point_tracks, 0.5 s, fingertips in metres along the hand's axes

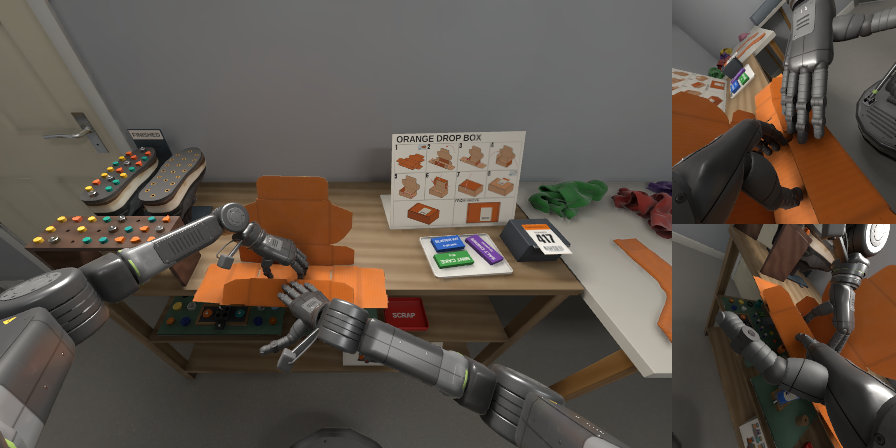R -72 246 618, -4 68 73, -62 -59 52, 96, tips 120 32 42, 26 143 97, 6 158 97, -14 150 91, -38 123 85. L -139 143 709, 1 72 69, -100 -2 3, 65, tips 15 -6 124, 21 -86 125, 4 -85 125, -12 -84 121, -26 -84 111. Base. Head 0 42. Camera 1408, 0 -73 -69
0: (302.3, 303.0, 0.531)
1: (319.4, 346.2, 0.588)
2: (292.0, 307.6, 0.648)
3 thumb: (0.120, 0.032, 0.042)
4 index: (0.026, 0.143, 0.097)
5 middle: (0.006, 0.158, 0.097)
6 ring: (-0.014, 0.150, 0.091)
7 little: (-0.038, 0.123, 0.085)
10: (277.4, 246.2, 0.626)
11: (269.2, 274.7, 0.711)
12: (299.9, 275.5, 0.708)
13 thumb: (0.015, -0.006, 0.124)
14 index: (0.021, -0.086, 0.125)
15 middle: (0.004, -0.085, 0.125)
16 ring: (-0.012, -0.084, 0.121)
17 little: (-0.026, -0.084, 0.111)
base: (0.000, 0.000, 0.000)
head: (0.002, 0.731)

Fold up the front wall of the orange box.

0: (302.6, 303.2, 0.543)
1: (319.8, 346.9, 0.595)
2: (295.4, 312.1, 0.657)
4 index: (0.027, 0.144, 0.096)
5 middle: (-0.002, 0.148, 0.108)
6 ring: (-0.028, 0.137, 0.104)
7 little: (-0.038, 0.124, 0.084)
10: (278.4, 250.4, 0.633)
11: (272.3, 278.2, 0.716)
12: (295.8, 279.3, 0.715)
13 thumb: (0.016, -0.014, 0.124)
14 index: (0.022, -0.081, 0.126)
15 middle: (0.003, -0.087, 0.127)
16 ring: (-0.012, -0.085, 0.121)
17 little: (-0.027, -0.087, 0.109)
